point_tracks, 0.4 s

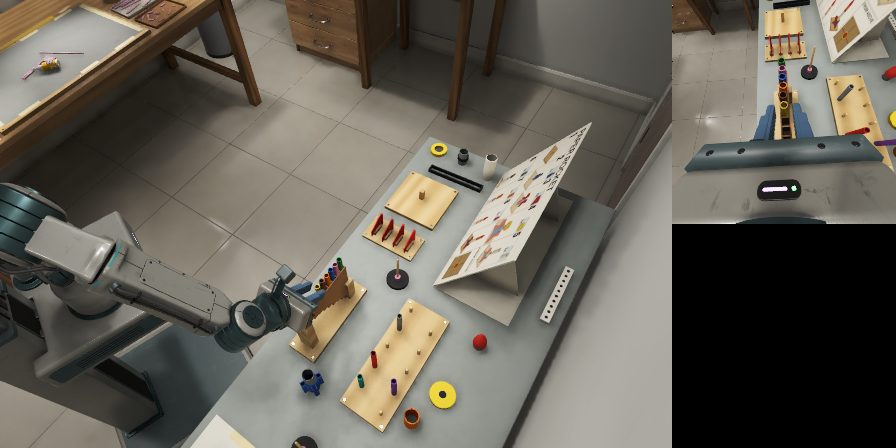R -48 141 948, 51 -14 85, 81 43 -41, 24. Base. Camera 1785, -11 -57 -81
0: (277.0, 307.3, 0.846)
1: (304.1, 285.3, 0.957)
2: (320.6, 295.5, 0.939)
base: (0.000, 0.000, 0.000)

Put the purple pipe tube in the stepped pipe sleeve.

0: (272.3, 325.8, 0.800)
1: (304.1, 301.5, 0.909)
2: (320.5, 313.8, 0.890)
